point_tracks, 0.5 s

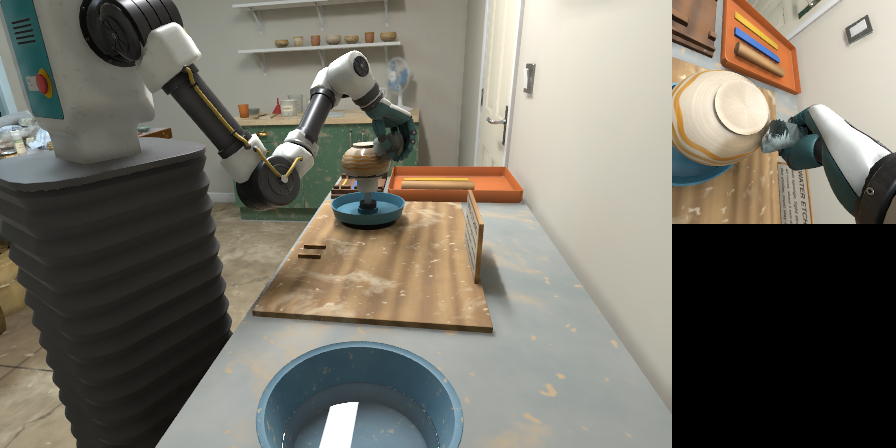R 141 -162 1009, 22 97 11, 74 -24 63, 0, tips 15 47 121, 22 59 125, 4 55 125, -13 51 122, -28 54 109. Base. Camera 412, -5 -93 -36
0: (383.4, 104.7, 0.995)
1: (391.3, 155.7, 1.003)
2: (396.7, 154.5, 1.015)
3: (0.015, 0.047, 0.121)
4: (0.022, 0.059, 0.125)
5: (0.004, 0.055, 0.125)
6: (-0.013, 0.051, 0.122)
7: (-0.028, 0.054, 0.109)
base: (0.000, 0.000, 0.000)

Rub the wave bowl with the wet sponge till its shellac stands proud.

0: (378.3, 117.7, 0.963)
1: (379.2, 171.0, 0.983)
2: (386.0, 169.9, 0.993)
3: (0.019, 0.065, 0.111)
4: (0.020, 0.043, 0.119)
5: (0.004, 0.048, 0.121)
